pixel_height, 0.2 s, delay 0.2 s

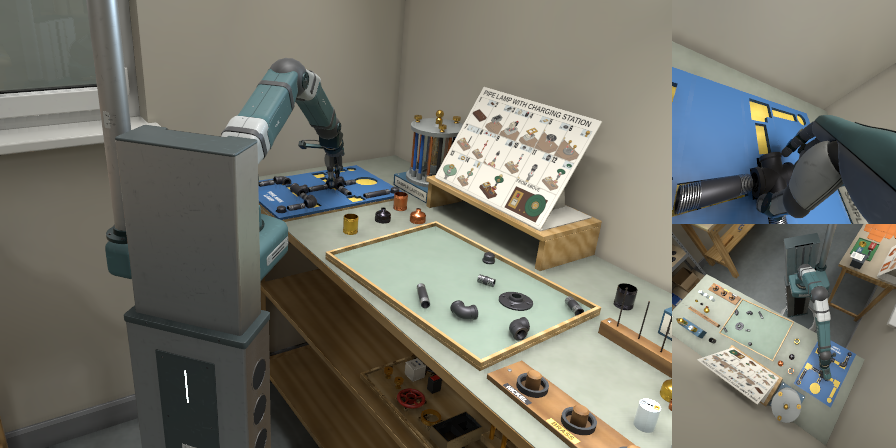R 18 703 1905, 7 100 0, 25 -1 97, 38, tips 15 9 124, 15 83 125, 6 43 71. Base. Camera 743, 1 41 91, 100 -3 0

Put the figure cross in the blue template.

R334173058500500500501t500500500i500501500m500501503 B500500500
